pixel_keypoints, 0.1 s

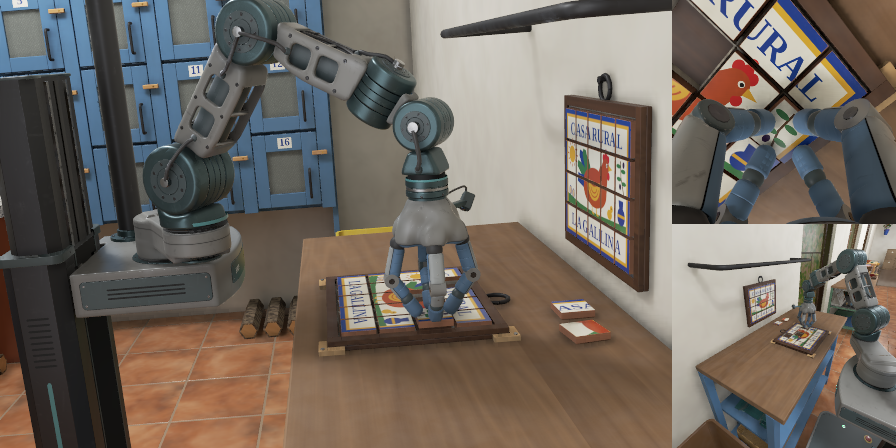R 141 116 1062, 8 97 22, 2 22 -98, 29, tips 0 -24 158, 24 0 157, 0 24 157, -24 0 158. Base. Camera 1224, -8 -97 -22

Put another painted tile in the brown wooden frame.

R591503501594616494597628508t500514494i481500491m500481491r519500491 B500500500
